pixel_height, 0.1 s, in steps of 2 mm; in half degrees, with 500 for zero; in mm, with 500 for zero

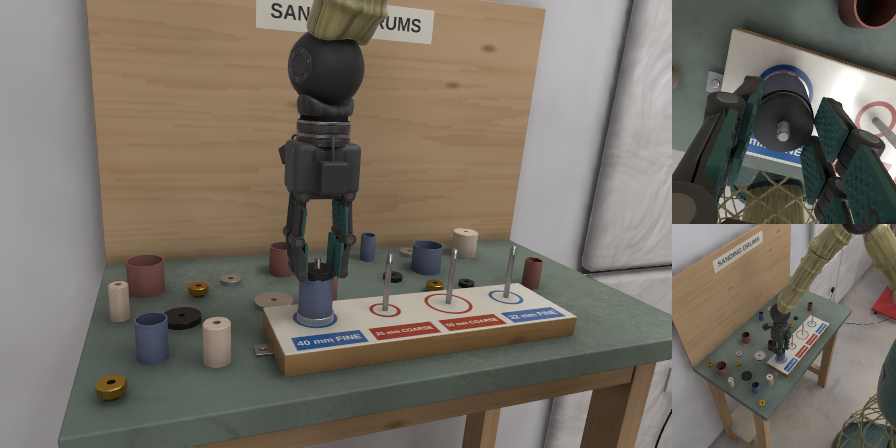R -11 210 583, 0 100 0, 94 0 33, 38. Camera 1180, 1 27 96, 100 -5 0

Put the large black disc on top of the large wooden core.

R317259484500500500514
